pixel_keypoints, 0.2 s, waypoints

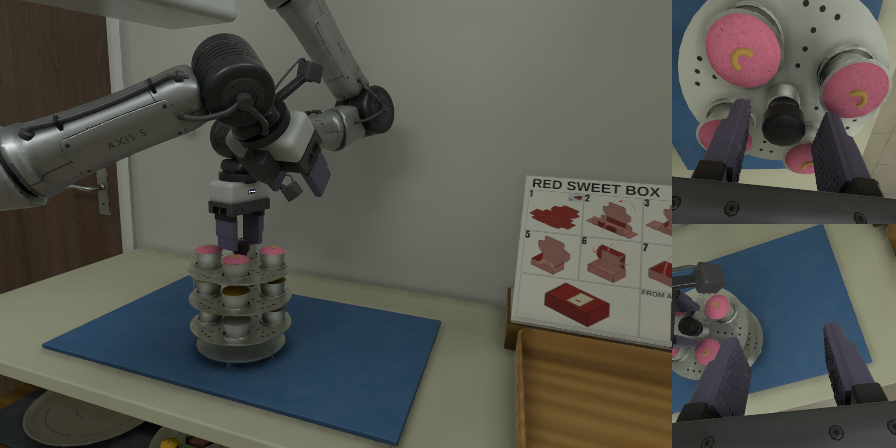R -51 -62 618, 33 50 80, 88 14 -45, 58. L -166 26 800, -4 97 23, -54 17 -83, 50. Base. Camera 426, 4 -97 -23

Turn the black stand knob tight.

R420337500 L404396494389506494418496494 B500500500
